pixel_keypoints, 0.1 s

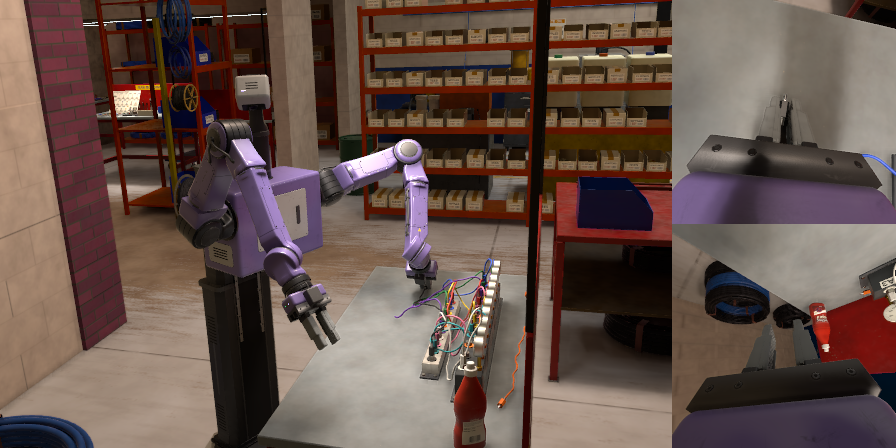R -19 257 1491, 49 82 -28, 74 -23 63, 27. L 297 198 2227, 24 54 80, 95 5 -32, 14. Base. Camera 859, -5 -96 -29

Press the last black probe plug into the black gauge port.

R465603500 L583562501592589501585588500 B500500500
